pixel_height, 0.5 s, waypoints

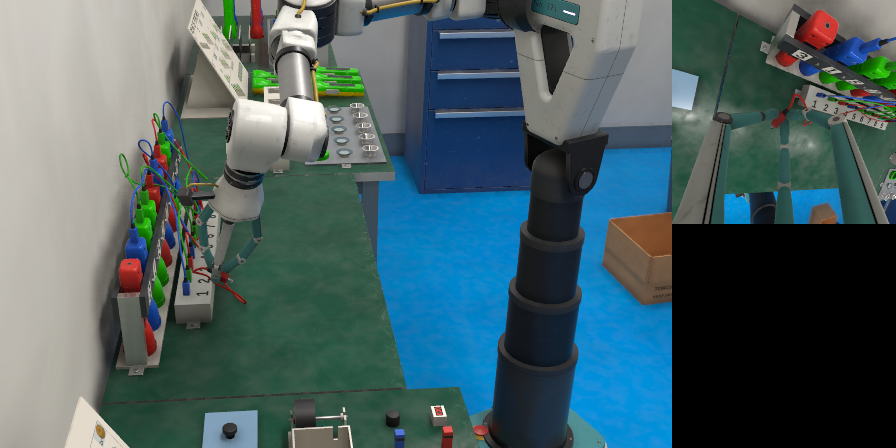R -191 696 1200, -27 93 26, 14 -23 96, 7, tips 0 -14 199, 7 4 198, -5 4 198. Base. Camera 863, 0 45 89, 100 0 0

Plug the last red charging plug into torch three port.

R152228236502482580517t500527489i480478488m516480490 B500500500
